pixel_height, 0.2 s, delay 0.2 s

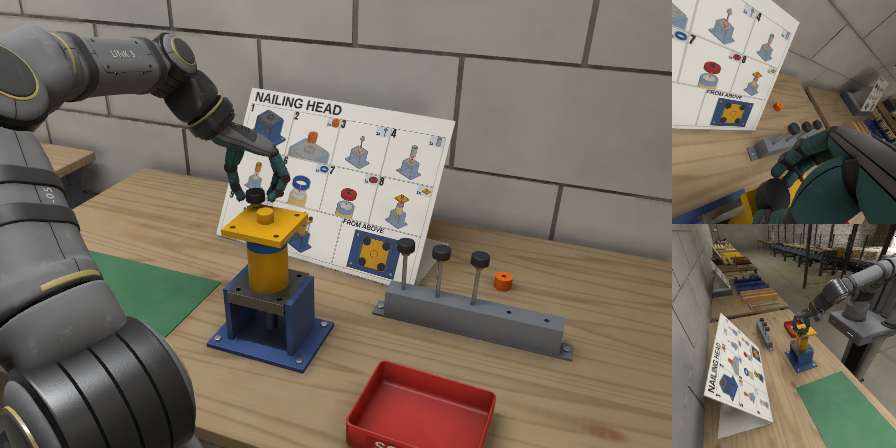R -113 380 806, -1 100 0, 99 1 14, 30, tips 13 18 104, 20 61 105, 5 61 105. Base. Camera 605, 0 47 88, 100 0 0

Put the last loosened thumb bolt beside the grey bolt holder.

R254193223499582499500t500501500i500500500m500499500 B500500500
